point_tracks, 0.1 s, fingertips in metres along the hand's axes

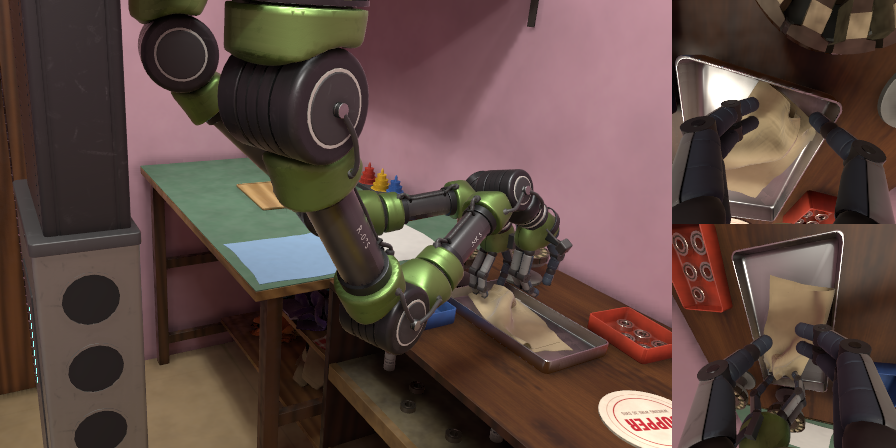R 389 113 1249, 17 88 45, -86 35 -36, 25, tips 0 -22 145, 12 20 146, -12 20 147. L 343 136 1440, -6 94 35, 76 -18 63, 55, tips 0 37 145, 12 -35 147, -12 -36 147. Base. Camera 1445, 6 -94 -35
0: (535.8, 227.2, 1.195)
1: (546.2, 277.2, 1.257)
2: (528.6, 286.2, 1.241)
3 thumb: (0.000, -0.022, 0.145)
4 index: (0.012, 0.020, 0.146)
5 middle: (-0.012, 0.020, 0.147)
10: (498.0, 233.9, 1.398)
11: (500.1, 280.2, 1.463)
12: (479.4, 288.4, 1.416)
13 thumb: (0.000, 0.037, 0.145)
14 index: (0.012, -0.035, 0.147)
15 middle: (-0.012, -0.036, 0.147)
base: (0.000, 0.000, 0.000)

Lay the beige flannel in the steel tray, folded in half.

0: (535.8, 227.3, 1.195)
1: (546.3, 277.3, 1.258)
2: (528.6, 286.3, 1.241)
3 thumb: (0.000, -0.021, 0.146)
4 index: (0.012, 0.020, 0.147)
10: (497.2, 232.3, 1.396)
11: (500.0, 278.3, 1.462)
12: (479.1, 287.0, 1.415)
15 middle: (-0.012, -0.036, 0.146)
